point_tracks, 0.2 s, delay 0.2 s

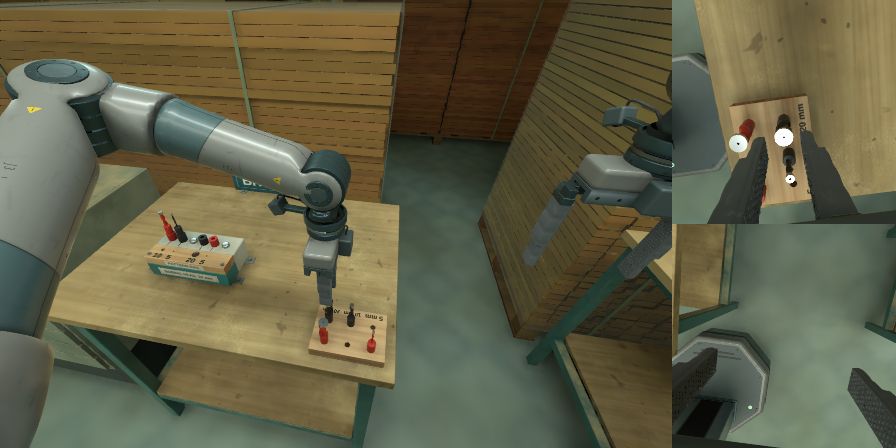R 377 59 434, 0 77 64, 98 11 -14, 128. L -16 136 570, 0 77 64, 18 -63 76, 32. Base. Camera 603, 0 -77 -64
0: (629.7, 196.4, 0.358)
1: (526.4, 254.6, 0.445)
2: (631.8, 267.2, 0.424)
10: (325.6, 247.6, 0.493)
11: (329.5, 279.6, 0.590)
12: (324.3, 300.4, 0.550)
base: (0.000, 0.000, 0.000)

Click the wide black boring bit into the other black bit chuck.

0: (629.7, 196.5, 0.358)
1: (526.4, 254.6, 0.445)
2: (631.9, 267.2, 0.424)
10: (326.0, 260.2, 0.514)
11: (329.8, 289.1, 0.610)
12: (324.7, 309.9, 0.571)
